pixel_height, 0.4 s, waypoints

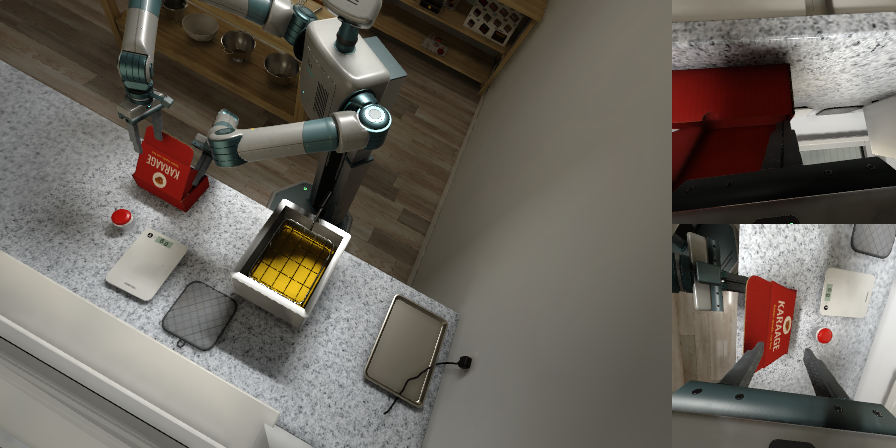R -418 964 727, -9 98 -18, -45 -20 -87, 74. L -298 1124 698, -37 41 -83, 92 6 -38, 1. Base. Camera 1214, 18 87 45, 98 -20 0

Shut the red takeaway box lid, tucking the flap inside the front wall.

R158146197515498493500 L193181090501500500499 B500500500
